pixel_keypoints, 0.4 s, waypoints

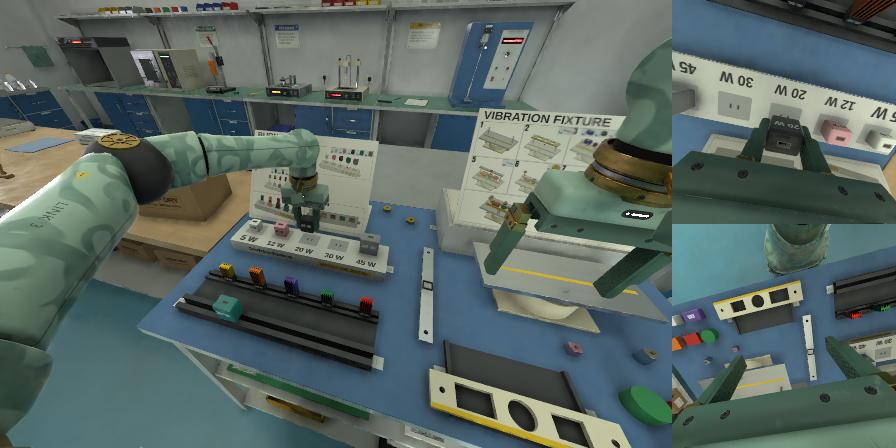R 257 60 272, 0 78 63, -96 -18 22, 110. L -77 1 621, 0 78 62, -96 -17 21, 39. Base. Camera 456, 0 -77 -63

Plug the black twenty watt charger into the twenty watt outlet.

R791443498 L468449521464502518480507521 B500500500
